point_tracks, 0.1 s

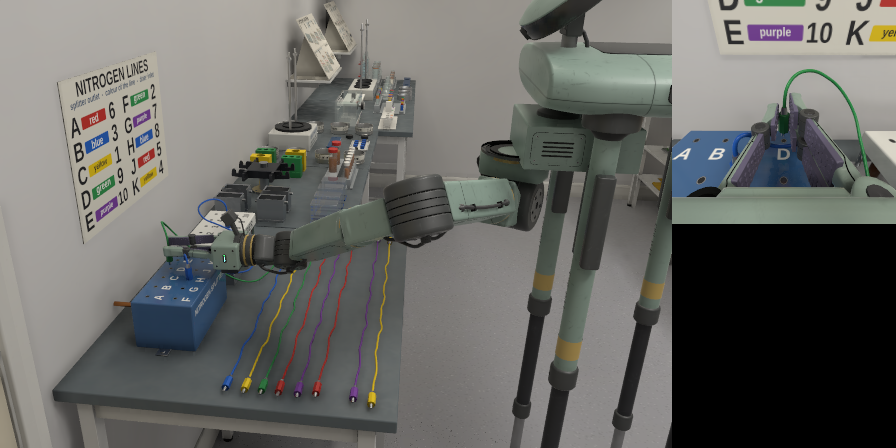R -333 51 1268, -99 -1 13, 13 -38 92, 12. Base. Camera 1443, 1 -92 -38
0: (229.6, 248.7, 1.252)
1: (170.2, 251.1, 1.253)
2: (175.9, 244.6, 1.283)
base: (0.000, 0.000, 0.000)

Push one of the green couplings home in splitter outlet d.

0: (230.0, 252.2, 1.256)
1: (171.8, 253.2, 1.263)
2: (175.4, 249.0, 1.281)
